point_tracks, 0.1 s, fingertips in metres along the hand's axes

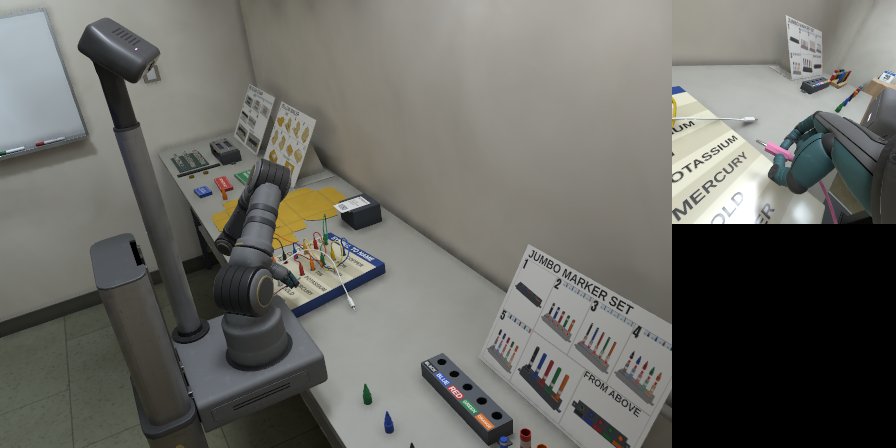R -121 172 1666, 44 59 67, 71 22 -67, 2, tips 15 28 90, 15 47 92, 5 38 53. Base. Camera 981, -14 -88 -45
0: (269.6, 260.8, 1.586)
1: (289.2, 283.3, 1.674)
2: (294.3, 285.6, 1.659)
3 thumb: (0.015, 0.028, 0.090)
4 index: (0.015, 0.047, 0.092)
5 middle: (0.005, 0.038, 0.053)
base: (0.000, 0.000, 0.000)

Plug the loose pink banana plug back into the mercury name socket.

0: (269.8, 243.7, 1.591)
1: (288.8, 273.9, 1.662)
2: (291.1, 277.2, 1.644)
3 thumb: (0.017, 0.044, 0.082)
4 index: (0.019, 0.033, 0.082)
5 middle: (0.005, 0.037, 0.054)
